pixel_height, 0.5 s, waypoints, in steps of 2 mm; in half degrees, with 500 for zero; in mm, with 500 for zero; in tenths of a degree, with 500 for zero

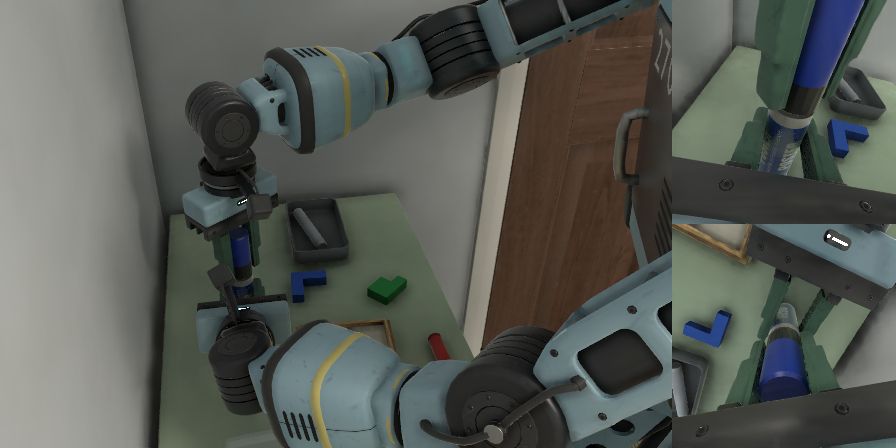R -131 537 692, 1 100 -1, -71 0 -71, 31. L -132 589 699, -15 25 96, 99 0 16, 30. Base. Camera 1405, 0 57 82, 100 1 0

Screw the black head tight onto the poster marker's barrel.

R239262433501625499469 L242289408500500500470 B500500500
